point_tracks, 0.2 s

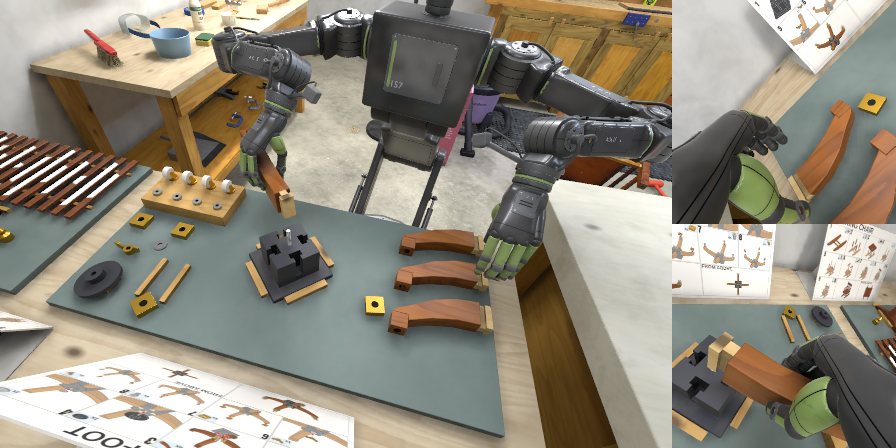R -141 -98 687, 12 79 60, -80 43 -41, 27, tips 17 29 124, 21 71 125, 4 70 125, -12 69 121, -27 67 109. L 281 55 589, -6 69 72, 44 -63 64, 70, tips 15 -4 125, 21 -89 126, 4 -89 126, -12 -90 122, -27 -88 109. Base. Camera 1385, 7 -69 -72
0: (255.7, 124.4, 0.616)
1: (280.0, 174.3, 0.697)
2: (261.1, 182.3, 0.678)
3: (0.017, 0.029, 0.124)
4: (0.021, 0.071, 0.125)
5: (0.004, 0.070, 0.125)
6: (-0.012, 0.069, 0.121)
7: (-0.027, 0.067, 0.109)
10: (515.6, 205.6, 0.503)
11: (488.2, 236.7, 0.618)
12: (481.8, 269.9, 0.560)
13: (0.015, -0.004, 0.125)
14: (0.021, -0.089, 0.126)
15: (0.004, -0.089, 0.126)
16: (-0.012, -0.090, 0.122)
17: (-0.027, -0.088, 0.109)
base: (0.000, 0.000, 0.000)

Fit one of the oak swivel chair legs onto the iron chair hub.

0: (256.2, 137.8, 0.645)
1: (273.8, 186.4, 0.722)
2: (261.0, 191.1, 0.708)
3: (0.018, 0.079, 0.093)
4: (0.020, 0.037, 0.111)
5: (0.005, 0.054, 0.119)
6: (-0.012, 0.061, 0.119)
7: (-0.027, 0.064, 0.109)
10: (515.1, 205.5, 0.503)
11: (487.9, 236.7, 0.618)
12: (481.5, 269.9, 0.560)
14: (0.021, -0.090, 0.126)
17: (-0.028, -0.092, 0.108)
